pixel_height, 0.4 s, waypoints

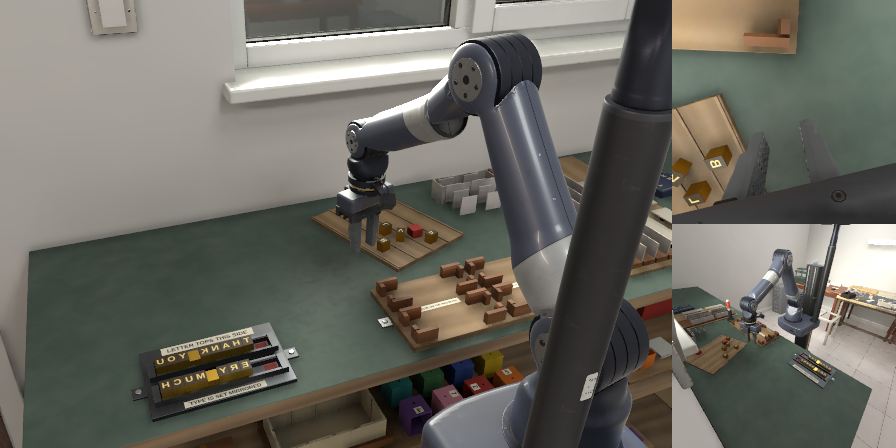R 62 647 1042, -1 100 1, -75 0 -66, 31. Base. Camera 728, 1 50 86, 100 -1 0

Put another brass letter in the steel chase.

R389219081500436498500
